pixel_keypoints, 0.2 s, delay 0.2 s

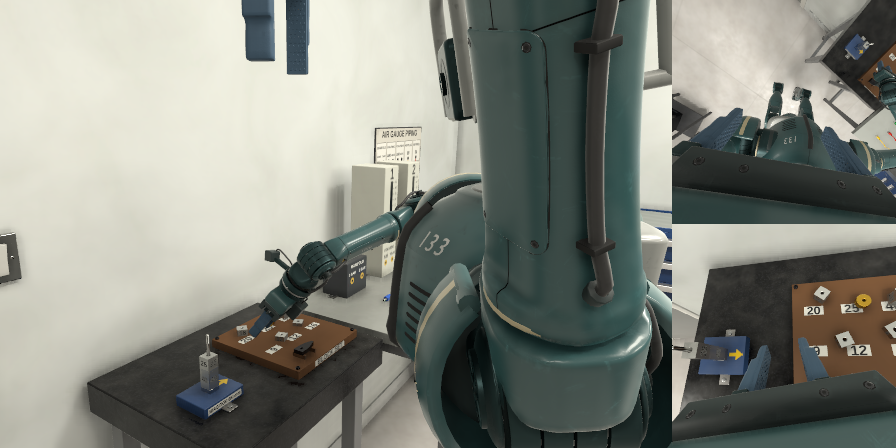R -159 218 1001, -58 70 41, 38 -21 90, 40. L -47 -147 404, -1 97 23, 15 -22 96, 110. Base. Camera 1389, 1 -97 -22

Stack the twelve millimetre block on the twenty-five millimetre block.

R475585591441645581450629579 B500500500
